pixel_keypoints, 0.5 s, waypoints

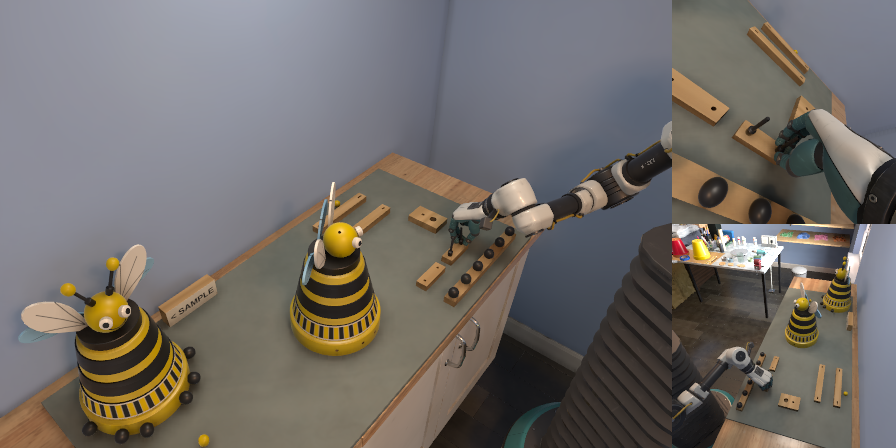R 342 43 1339, 5 74 67, -76 -41 51, 2, tips 16 40 124, 24 62 125, 6 51 124, -10 40 60, -21 41 55. Base. Camera 928, -1 -77 -63

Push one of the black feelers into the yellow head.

R631444471626501472622497470t500508497i499494498m500498499r500502496l500501497 B500500500
